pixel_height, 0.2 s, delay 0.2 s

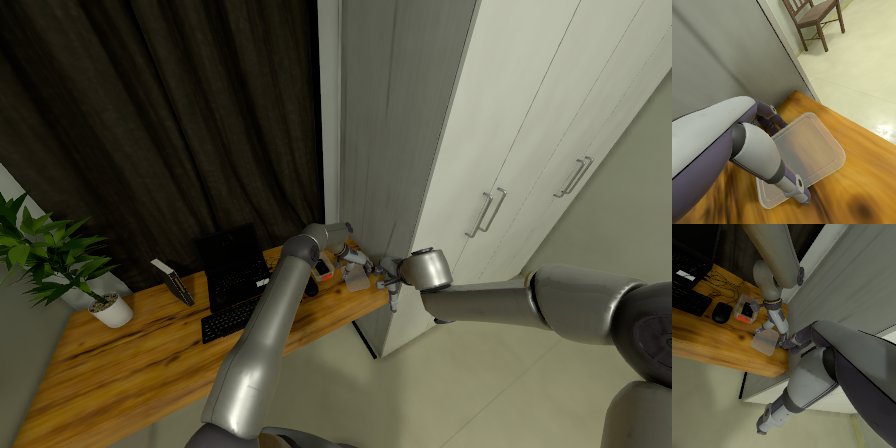R 150 563 419, 0 100 0, -16 0 99, 106, tips 16 -12 136, 28 115 137, 5 116 138, -18 116 134. L 89 779 652, 0 100 -1, -97 0 -22, 94, tips 17 8 137, 27 -103 138, 6 -103 138, -16 -102 133. Camera 803, 0 61 80, 100 0 0

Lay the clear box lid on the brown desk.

L355275015500500500486t499487503i500507501m500504500r500502500
